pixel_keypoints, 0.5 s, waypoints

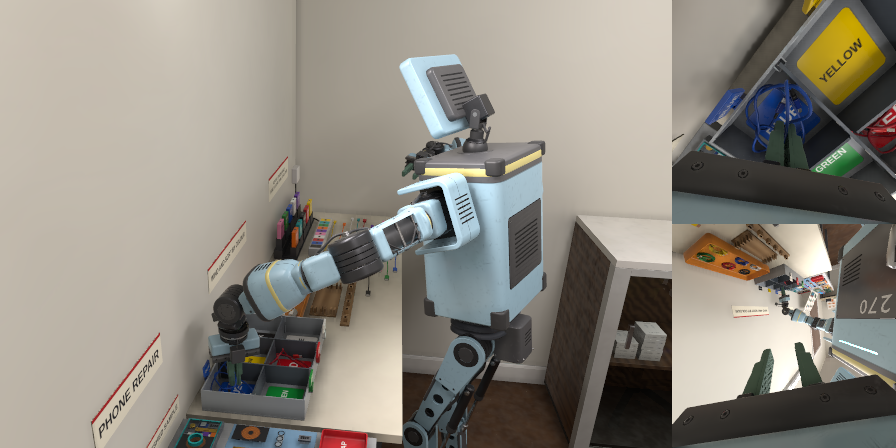R 262 -176 1949, -53 46 -71, 85 29 -45, 31. L -243 373 1322, -5 92 38, 92 -10 37, 3. Base. Camera 872, 3 -93 -35

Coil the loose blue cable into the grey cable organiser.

R586405500 L397685496405746497390751494 B500500500
